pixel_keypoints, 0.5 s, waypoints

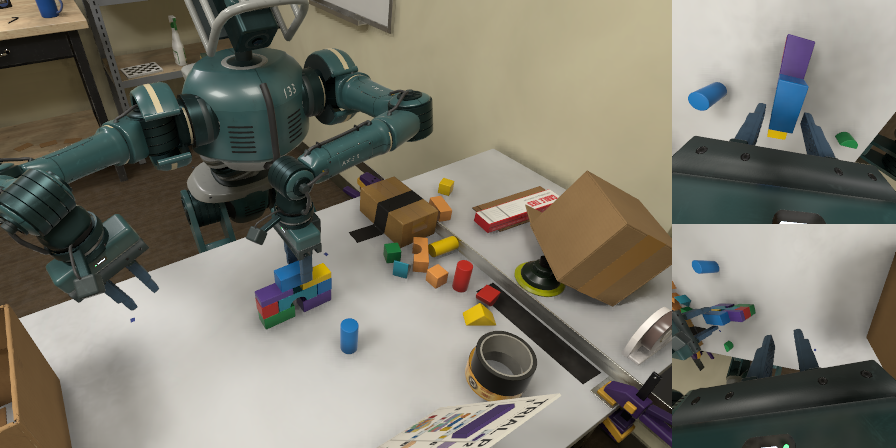R -293 102 679, 24 61 76, -71 64 -29, 28. L -73 85 894, 1 77 63, -52 -54 67, 50. Base. Camera 744, 0 -78 -63

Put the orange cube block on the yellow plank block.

R252532500 L498459488484522482513544497 B500500500
